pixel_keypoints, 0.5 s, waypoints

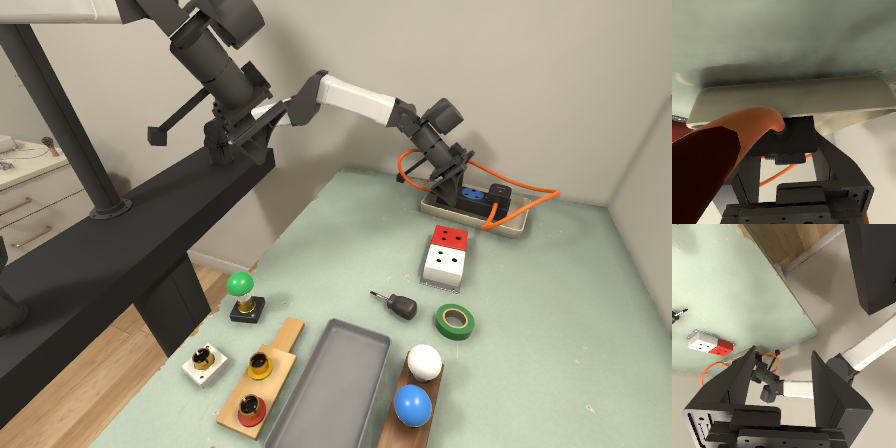R -156 -140 564, 37 38 85, -49 -70 53, 75. L 312 -71 816, 67 74 8, 50 -53 68, 61. Camera 466, -3 -81 -59

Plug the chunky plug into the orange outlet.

L587410502619451498612470507
